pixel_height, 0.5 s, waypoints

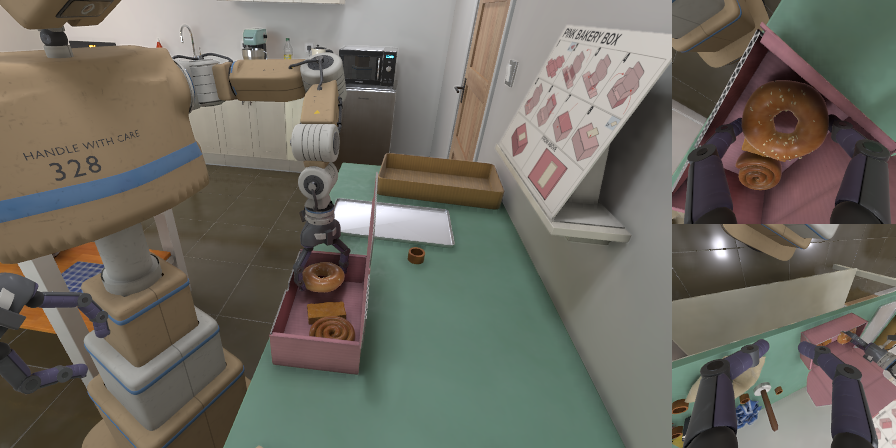R -311 383 308, 39 85 34, 21 -44 87, 33, tips 0 -26 146, 0 24 146. L -17 519 624, 4 100 -6, 84 0 54, 90, tips 0 55 146, 0 -51 147. Base. Camera 573, 1 52 86, 100 -2 0

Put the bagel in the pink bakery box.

R087348191499501500501t500501500i500500500 L322287024500500500486t500493500i500512500 B500500500
